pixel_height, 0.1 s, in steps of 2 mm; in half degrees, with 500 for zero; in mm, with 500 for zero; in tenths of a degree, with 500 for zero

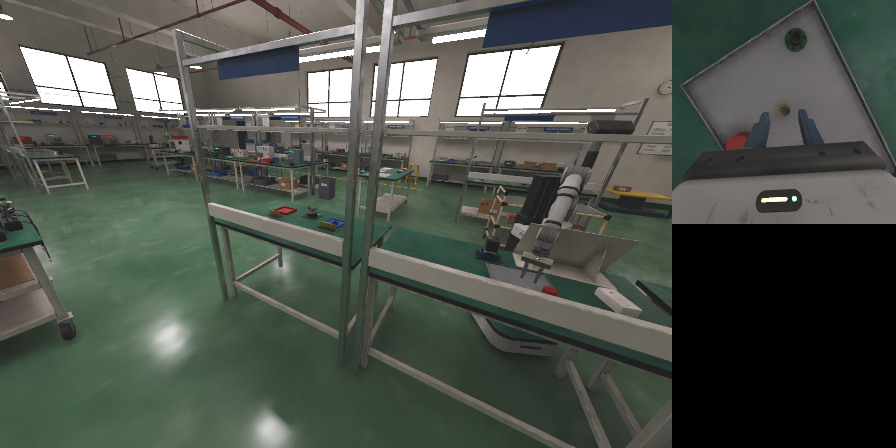R 968 622 922, -24 95 -21, -65 0 76, 41. Base. Camera 1492, 1 37 93, 100 -3 0

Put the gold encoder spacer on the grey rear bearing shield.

R527278433500499501500 B500500500
